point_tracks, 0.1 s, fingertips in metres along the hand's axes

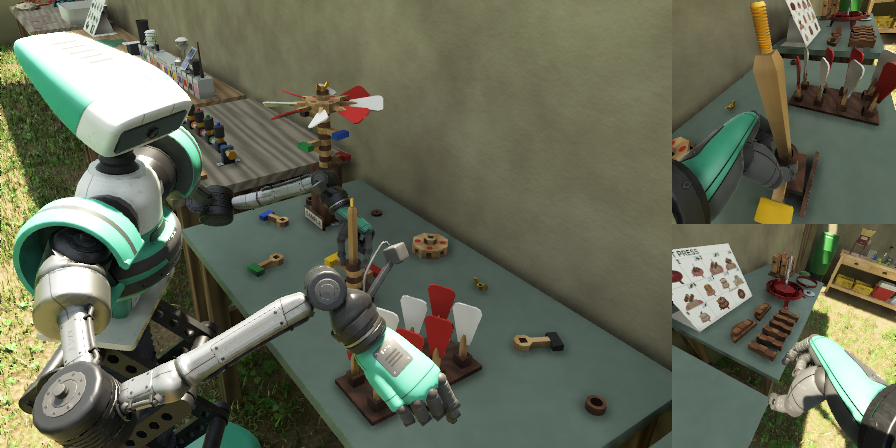R 129 238 774, 36 67 65, 60 37 -71, 32, tips 15 14 124, 16 79 126, 6 43 74, -10 40 66, -21 39 60. L 44 94 1421, -12 99 1, -96 -12 27, 20, tips 14 -22 124, 15 -69 125, 6 -45 63, -10 -43 56, -22 -41 51. Base. Camera 1629, -3 -88 -48
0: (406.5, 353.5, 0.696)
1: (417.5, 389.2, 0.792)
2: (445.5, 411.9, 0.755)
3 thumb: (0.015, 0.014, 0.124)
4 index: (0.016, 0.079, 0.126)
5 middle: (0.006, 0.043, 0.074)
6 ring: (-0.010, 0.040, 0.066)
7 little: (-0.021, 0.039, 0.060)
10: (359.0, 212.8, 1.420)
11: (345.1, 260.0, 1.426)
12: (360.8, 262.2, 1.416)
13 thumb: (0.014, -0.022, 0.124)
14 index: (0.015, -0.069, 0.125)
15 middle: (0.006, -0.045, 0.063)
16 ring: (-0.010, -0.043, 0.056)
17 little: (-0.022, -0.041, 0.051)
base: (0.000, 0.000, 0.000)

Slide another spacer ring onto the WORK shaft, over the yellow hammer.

0: (406.7, 353.8, 0.695)
1: (417.6, 389.4, 0.792)
2: (445.7, 412.2, 0.755)
4 index: (0.016, 0.080, 0.126)
5 middle: (0.006, 0.044, 0.073)
10: (358.7, 214.0, 1.422)
11: (347.8, 261.5, 1.426)
12: (357.5, 263.0, 1.419)
13 thumb: (0.016, -0.034, 0.121)
14 index: (0.016, -0.057, 0.123)
15 middle: (0.006, -0.045, 0.062)
16 ring: (-0.011, -0.042, 0.056)
17 little: (-0.021, -0.041, 0.052)
